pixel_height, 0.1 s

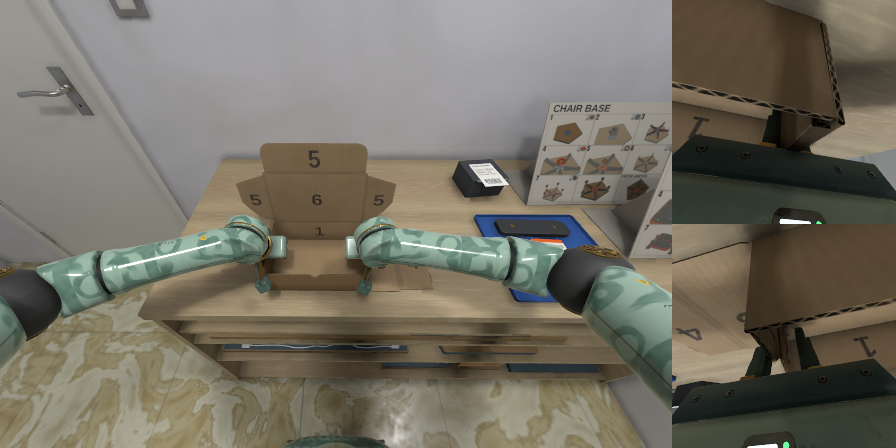R 77 529 383, 0 85 52, -100 0 0, 30. L -168 538 387, 0 87 50, -100 0 -1, 9. Base. Head 0 48. Camera 565, 0 74 67, 100 0 0

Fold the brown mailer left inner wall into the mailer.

R368242080481501501500 L271251025502500500491 B500500500
